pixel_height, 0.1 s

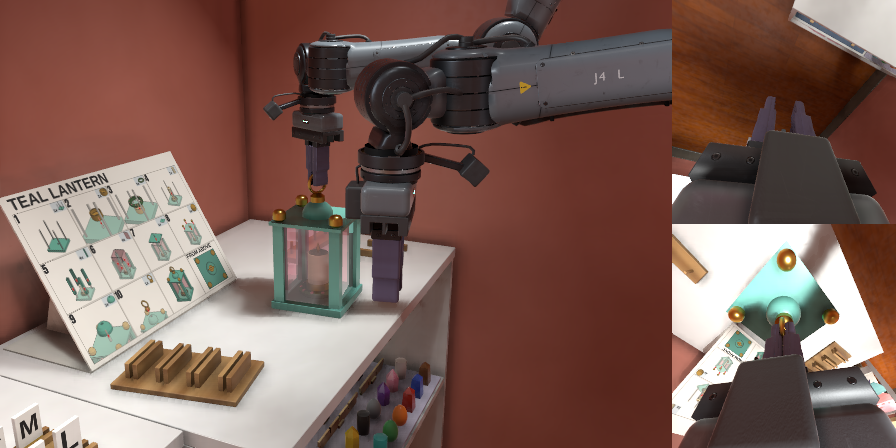R -33 277 1181, 0 100 0, 62 -1 -78, 6. L 58 279 670, 0 100 0, 19 0 98, 24. Base. Camera 522, 0 30 96, 100 0 0

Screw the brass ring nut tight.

R317178243500547500540 L387284244 B500500500
